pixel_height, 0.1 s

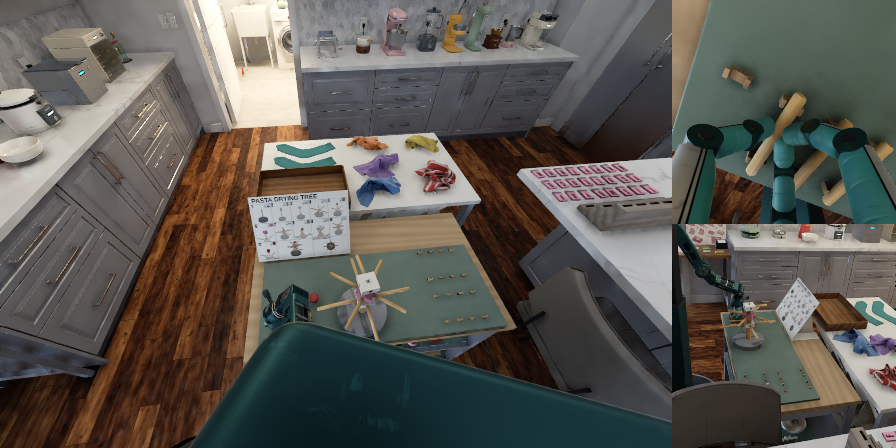R -192 939 297, 0 100 0, 99 0 12, 6, tips 0 -18 151, 7 4 148, -7 4 148. Base. Head -75 50. Camera 975, 0 77 64, 100 0 0

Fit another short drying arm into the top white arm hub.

R283323051499501500494t500515493i490494493m510494494 B500500500
